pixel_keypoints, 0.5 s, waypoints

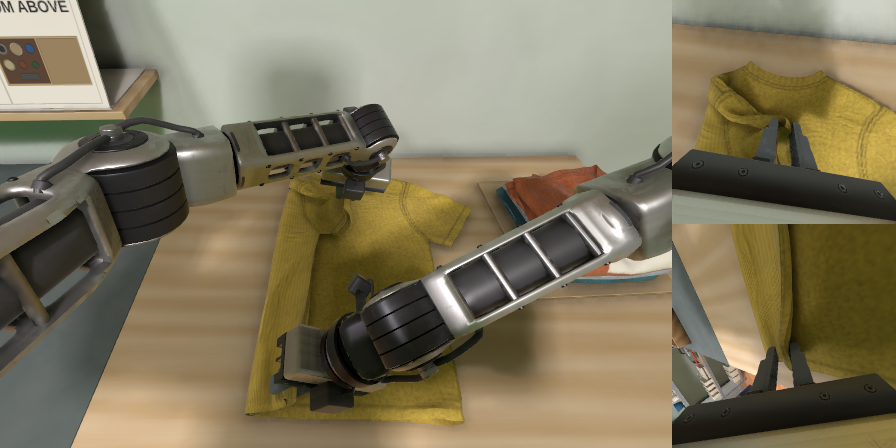R -60 202 411, -57 55 61, 82 35 45, 18. L 21 -60 640, -12 29 95, 99 13 9, 18. Base. Head 0 48. Camera 1267, 0 -67 -74

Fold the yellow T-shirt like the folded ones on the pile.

R562664411485715439512723435 L533393437532442448512439451 B500500500 E500500
